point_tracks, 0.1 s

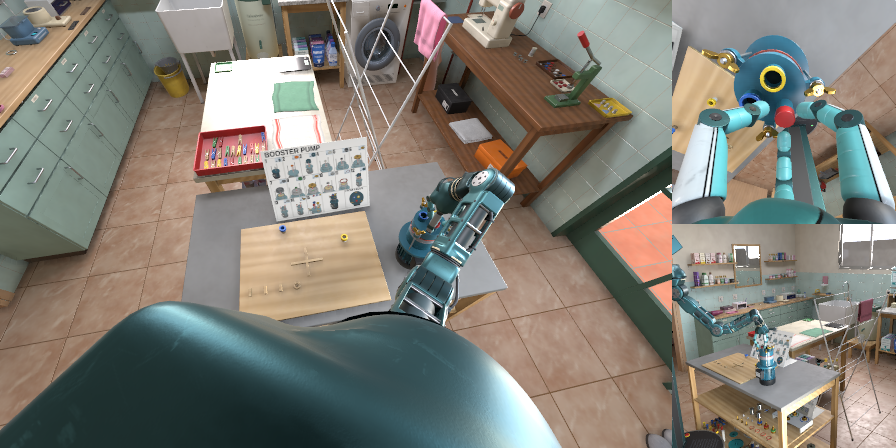R 300 -6 765, 0 54 84, 33 79 -51, 40, tips 0 -29 152, 22 13 151, -26 15 153. Base. Head 34 57. Camera 934, 0 -54 -84
0: (450.7, 195.5, 0.664)
1: (430.0, 213.1, 0.780)
2: (440.6, 228.9, 0.750)
3: (0.000, -0.029, 0.152)
4: (0.022, 0.013, 0.151)
5: (-0.026, 0.015, 0.153)
base: (0.000, 0.000, 0.000)
head: (0.600, 0.999)

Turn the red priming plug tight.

0: (451.1, 195.4, 0.665)
1: (430.3, 212.9, 0.782)
2: (441.2, 228.9, 0.751)
4: (0.024, 0.014, 0.153)
5: (-0.025, 0.014, 0.152)
